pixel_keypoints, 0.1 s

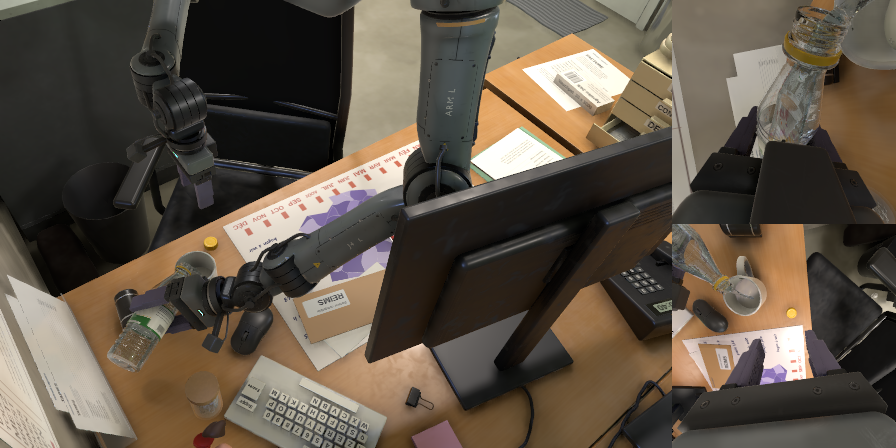R -266 -66 1066, -7 61 79, -59 -66 46, 58. L -334 165 1005, -94 27 23, 35 68 65, 66. Base. Camera 1765, 7 -61 -79

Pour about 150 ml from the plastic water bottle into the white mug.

R352380500371467500352428500 L373611500326652496303616503 B500500500
